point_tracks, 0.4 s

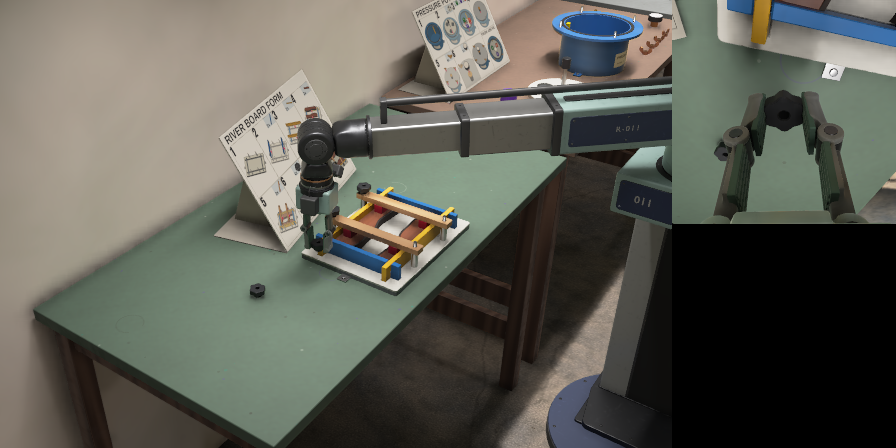R -36 37 1650, 1 84 54, 93 19 -32, 28. Base. Camera 994, -1 -84 -54
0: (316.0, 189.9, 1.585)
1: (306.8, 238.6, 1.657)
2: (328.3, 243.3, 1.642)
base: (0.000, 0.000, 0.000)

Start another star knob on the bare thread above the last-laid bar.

0: (339.7, 186.2, 1.578)
1: (331.3, 237.6, 1.643)
2: (350.0, 237.6, 1.641)
